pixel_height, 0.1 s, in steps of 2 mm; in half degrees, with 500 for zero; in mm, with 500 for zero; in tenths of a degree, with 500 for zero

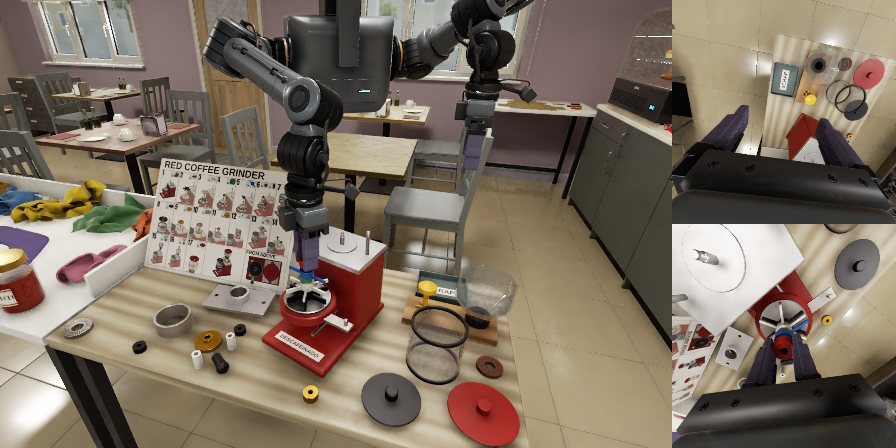R -53 383 576, 0 100 0, 47 0 -88, 25. L 295 231 755, 0 100 0, -29 0 -96, 94. Base. Camera 1344, 0 47 88, 100 -1 0

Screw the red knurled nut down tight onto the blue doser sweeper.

R306261478500500500495 L469156556
